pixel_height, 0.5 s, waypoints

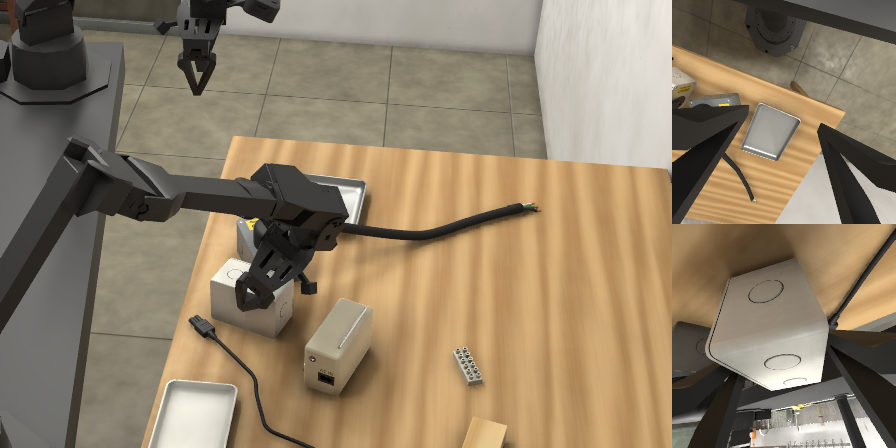R -74 981 1180, -47 85 23, -42 1 -91, 66. L -166 802 1444, -1 100 3, -3 -3 100, 66. Camera 1035, 2 59 81, 100 -4 0

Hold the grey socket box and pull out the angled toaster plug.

R259281067500501500499 L200075233500500500500
